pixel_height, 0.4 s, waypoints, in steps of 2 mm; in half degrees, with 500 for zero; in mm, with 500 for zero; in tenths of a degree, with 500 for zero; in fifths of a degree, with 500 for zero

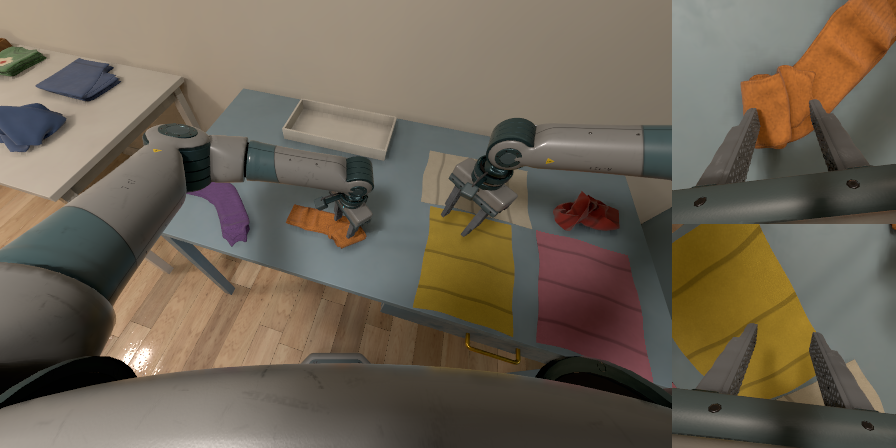R 311 595 377, 0 100 1, -54 -1 84, 60. L 24 703 431, -8 99 13, -54 -15 83, 57. Base. Head 0 58. Camera 1583, 0 85 53, 100 0 0

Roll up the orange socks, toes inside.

R455220494 L345227440503501503500 B500500500 E501500
